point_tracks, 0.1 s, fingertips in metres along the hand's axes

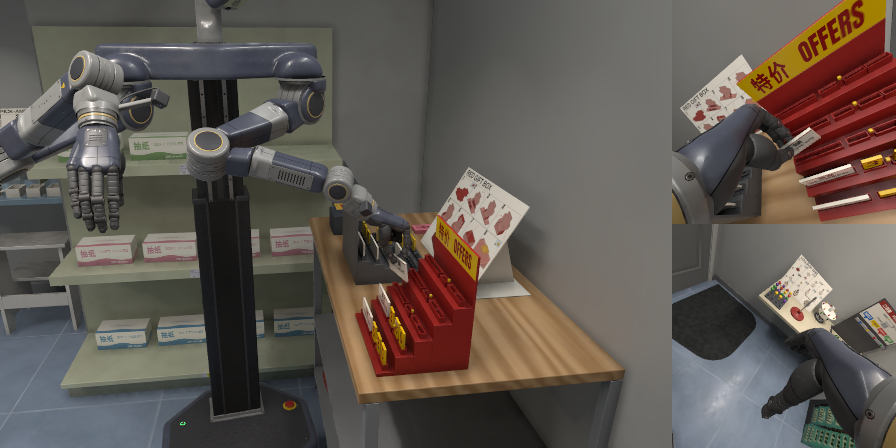R -366 -22 865, -1 94 35, 25 34 -90, 96, tips 15 -12 123, 21 106 124, 4 106 125, -13 107 122, -28 104 102. L 150 82 1273, 15 93 32, -96 22 -19, 1, tips 15 -38 124, 24 -54 125, 6 -53 125, -10 -43 56, -22 -42 50. Base. Camera 700, 1 -94 -35
0: (102.7, 138.0, 0.822)
1: (118.0, 199.4, 0.917)
2: (108.9, 221.9, 0.812)
3 thumb: (0.015, -0.012, 0.123)
4 index: (0.021, 0.106, 0.124)
5 middle: (0.004, 0.106, 0.125)
6 ring: (-0.013, 0.107, 0.122)
7 little: (-0.028, 0.104, 0.102)
10: (390.8, 210.2, 1.234)
11: (392.4, 257.5, 1.271)
12: (400.3, 255.6, 1.275)
13 thumb: (0.015, -0.038, 0.124)
14 index: (0.024, -0.054, 0.125)
15 middle: (0.006, -0.053, 0.125)
16 ring: (-0.010, -0.043, 0.056)
17 little: (-0.022, -0.042, 0.050)
base: (0.000, 0.000, 0.000)

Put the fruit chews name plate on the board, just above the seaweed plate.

0: (102.7, 137.9, 0.822)
1: (118.0, 199.3, 0.917)
2: (108.8, 221.8, 0.812)
10: (392.5, 219.8, 1.214)
11: (394.2, 266.4, 1.257)
12: (402.2, 264.7, 1.259)
13 thumb: (0.016, -0.048, 0.121)
14 index: (0.023, -0.049, 0.123)
15 middle: (0.006, -0.046, 0.121)
16 ring: (-0.011, -0.042, 0.057)
17 little: (-0.021, -0.042, 0.050)
